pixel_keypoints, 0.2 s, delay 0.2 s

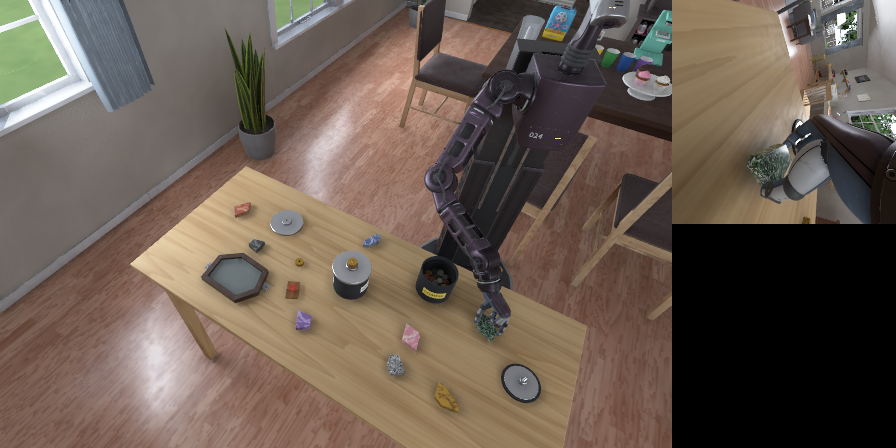R 439 293 1103, -34 87 36, 80 47 -38, 34, tips 13 7 105, 12 71 106, 6 37 54, -8 34 49, -18 33 44. Base. Camera 1049, 2 -65 -76

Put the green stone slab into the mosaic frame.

R679583456650630456664642460t501519498i502481498m500501498r500501499l500500500 B500500500
